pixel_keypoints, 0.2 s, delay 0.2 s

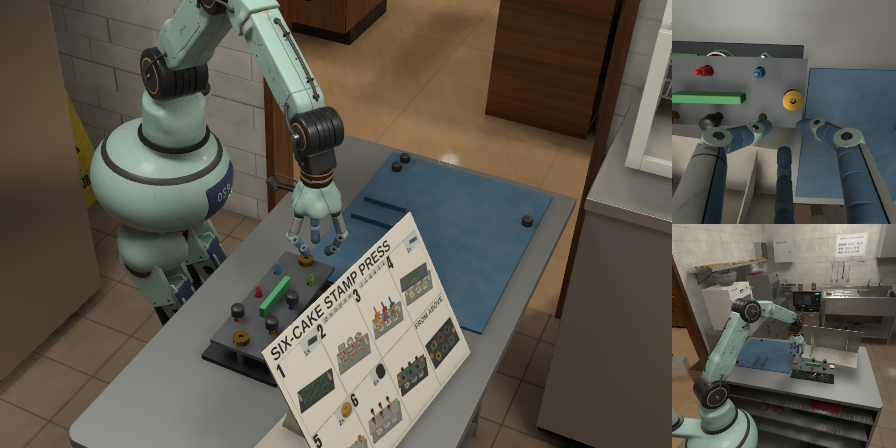R -37 40 1721, -1 80 60, 82 -34 47, 32, tips 0 -24 146, 21 12 146, -21 12 146. Base. Camera 1211, 2 -79 -61

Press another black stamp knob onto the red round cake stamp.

R502411544489493542512478543t500500500i500500500m499500500
